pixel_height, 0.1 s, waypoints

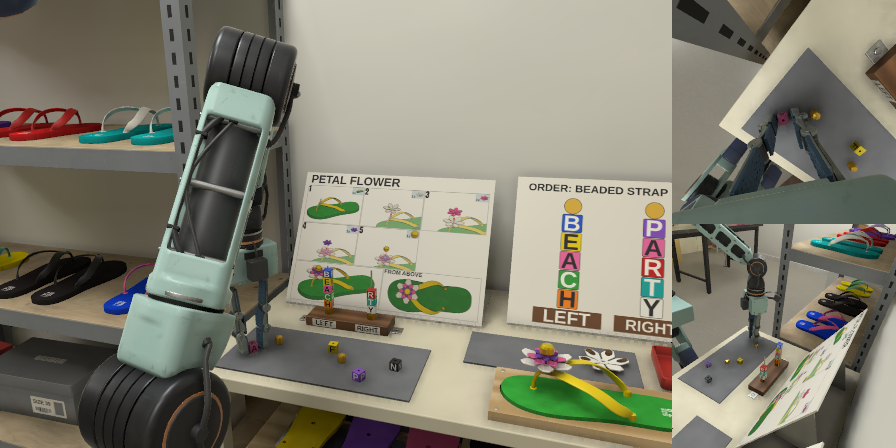R -164 478 941, 0 100 0, 81 0 58, 26. Base. Camera 502, -1 27 96, 100 3 0

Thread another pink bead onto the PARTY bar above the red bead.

R251338024500501500482 B500500500
